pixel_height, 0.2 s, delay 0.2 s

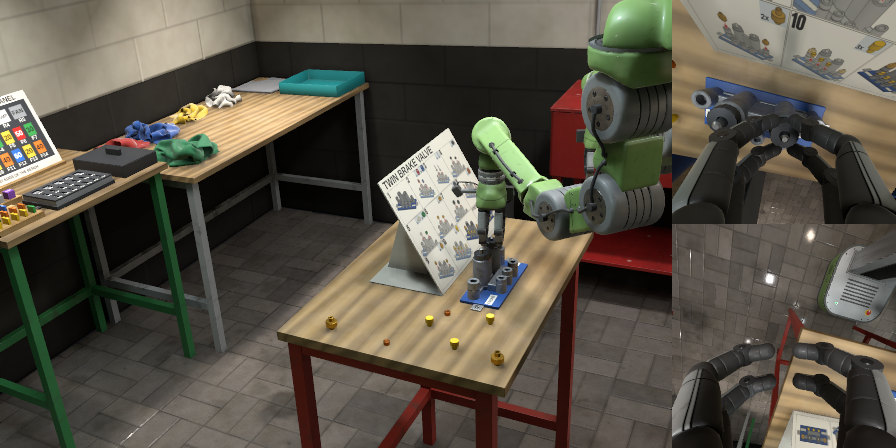R 618 755 1830, 0 100 0, -23 0 -97, 16, tips 19 -16 131, 18 16 131, -18 16 131, -18 -17 131. L 300 784 1580, 0 100 0, 29 0 96, 8, tips 19 12 145, 18 -12 145, -18 -10 145, -18 11 145. Base. Camera 882, -4 41 91, 100 9 0

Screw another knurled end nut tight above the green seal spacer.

R594178127t500500500i500500500m500501500r500500500 L491238099500574500492t499486493i500523489m500522488r500476487 B500500500
